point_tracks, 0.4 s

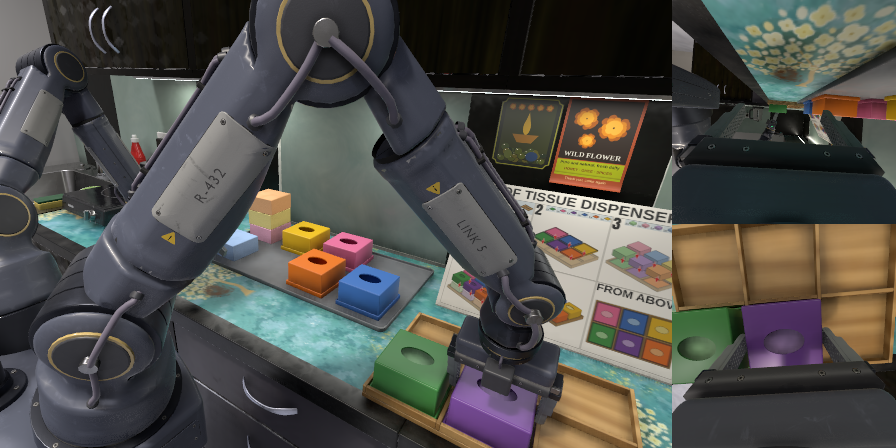R 226 240 516, 14 79 59, 84 22 -50, 105. L -311 82 844, 73 63 -26, 54 -29 79, 110. Base. Camera 462, 3 -93 -36
0: (506.0, 341.3, 0.446)
1: (450.7, 373.5, 0.548)
2: (544.3, 413.6, 0.485)
10: (169.2, 225.8, 0.876)
11: (222.7, 248.9, 0.896)
12: (176.1, 269.5, 0.793)
base: (0.000, 0.000, 0.000)

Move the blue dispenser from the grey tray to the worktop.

0: (501.8, 299.6, 0.443)
1: (447.3, 339.7, 0.545)
2: (540.9, 375.9, 0.482)
10: (169.3, 225.8, 0.876)
11: (222.8, 248.9, 0.896)
12: (176.2, 269.6, 0.793)
